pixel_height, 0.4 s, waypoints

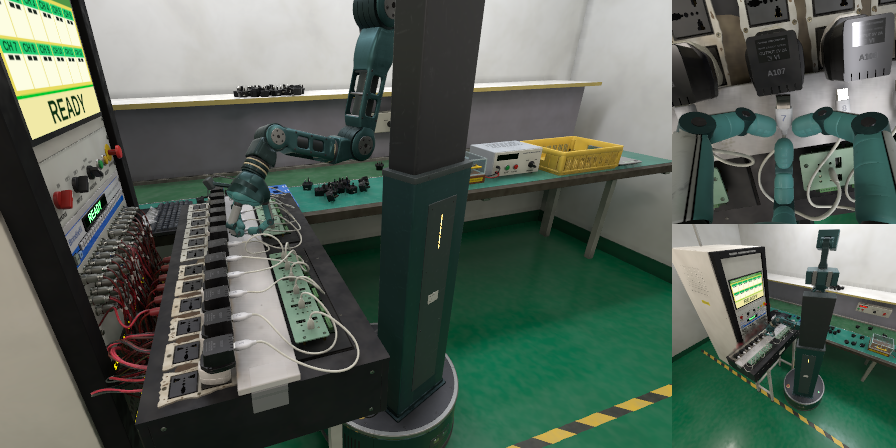R -235 382 797, -22 98 0, 35 8 93, 16, tips 0 -17 137, 15 9 137, -13 7 135. Base. Camera 540, -1 41 91, 100 2 0

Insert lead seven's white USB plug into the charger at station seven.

R242233157501500499498t500501499i498499499m500500500 B500500500
